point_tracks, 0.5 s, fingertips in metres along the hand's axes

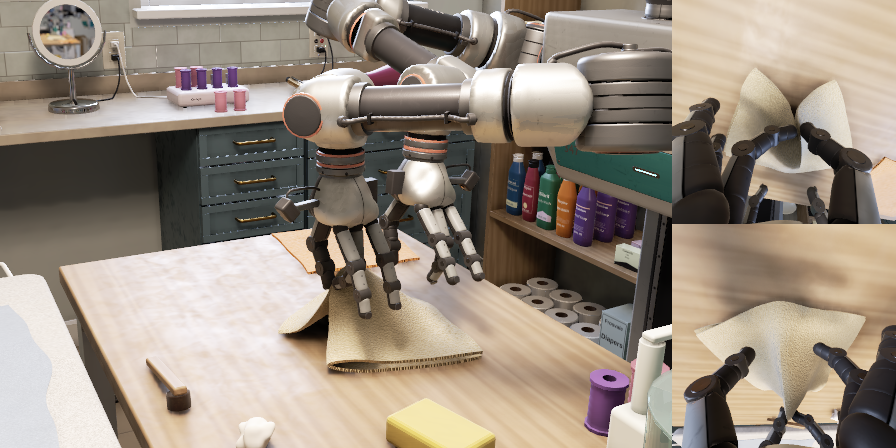R 106 54 1165, -9 97 22, 59 23 -78, 68, tips 0 -43 145, 23 102 129, 0 42 147, -23 102 129. L 7 77 1075, 1 96 30, -59 -23 77, 2, tips 0 27 144, 23 -78 145, 0 7 139, -23 -78 145. Base. Camera 506, 1 -95 -32
0: (421.0, 177.0, 1.139)
1: (391.4, 254.1, 1.199)
2: (432.9, 270.8, 1.131)
3 thumb: (0.000, -0.043, 0.145)
4 index: (0.023, 0.102, 0.129)
5 middle: (0.000, 0.042, 0.147)
6 ring: (-0.023, 0.102, 0.129)
10: (339.8, 192.5, 1.039)
11: (335.2, 280.7, 1.083)
12: (345.6, 285.8, 1.066)
13 thumb: (0.000, 0.027, 0.144)
14 index: (0.023, -0.078, 0.145)
15 middle: (0.000, 0.007, 0.139)
16 ring: (-0.023, -0.078, 0.145)
base: (0.000, 0.000, 0.000)

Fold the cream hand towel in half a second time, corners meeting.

0: (421.5, 190.3, 1.149)
1: (386.4, 266.5, 1.203)
2: (428.6, 283.9, 1.135)
3 thumb: (0.000, -0.044, 0.145)
4 index: (0.023, 0.103, 0.129)
6 ring: (-0.023, 0.103, 0.129)
10: (338.7, 189.8, 1.037)
11: (336.7, 277.8, 1.082)
12: (346.0, 282.3, 1.067)
13 thumb: (0.000, 0.000, 0.133)
15 middle: (0.000, 0.031, 0.121)
